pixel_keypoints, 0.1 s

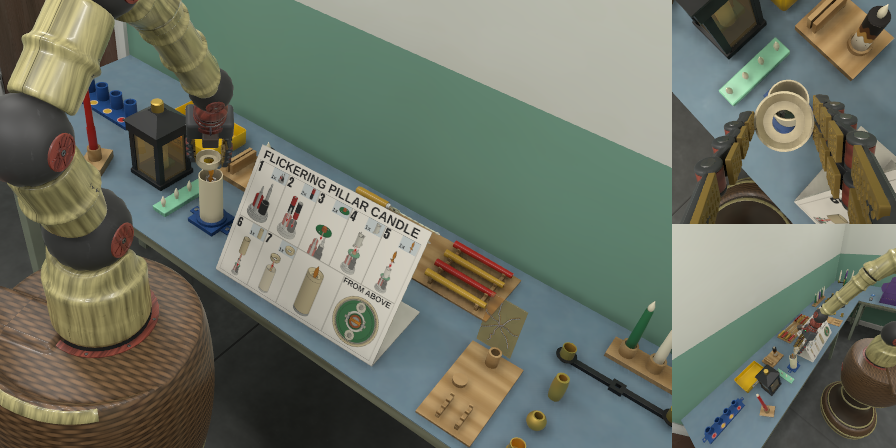R -274 -150 1586, -17 34 92, 98 -3 19, 53. Base. Camera 1183, 9 -75 -66

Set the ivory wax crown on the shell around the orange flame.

R375362502359400502390400501
